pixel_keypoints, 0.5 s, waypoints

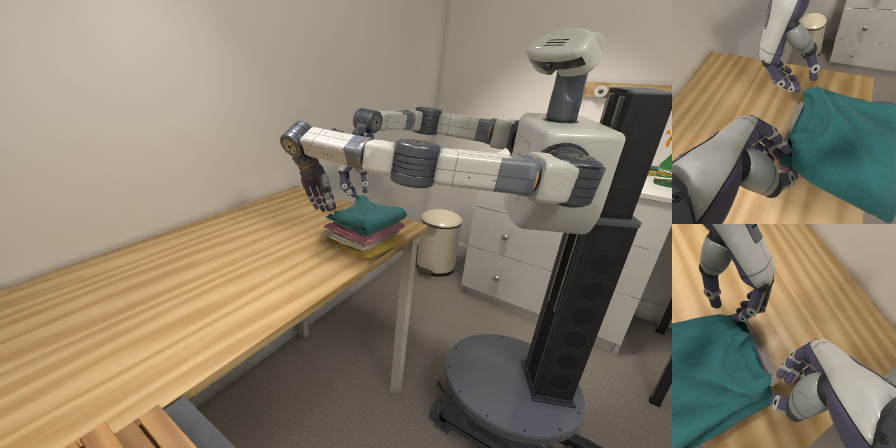R 72 -106 1205, 37 93 8, -91 34 25, 22, tips 15 28 125, 21 65 125, 4 65 126, -13 66 122, -28 67 109. L -14 -54 1089, 36 93 9, 1 9 -100, 22, tips 15 -28 124, 21 -65 125, 4 -65 125, -13 -65 121, -28 -68 109. Base. Camera 1315, 1 -91 -42

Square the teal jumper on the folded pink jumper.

R519356475530412500514414499t500500500i500500500m500500500r500500500l500499501 L477372434482439459482433466t500500500i500500500m500499500r500500500l500500500 B500500500
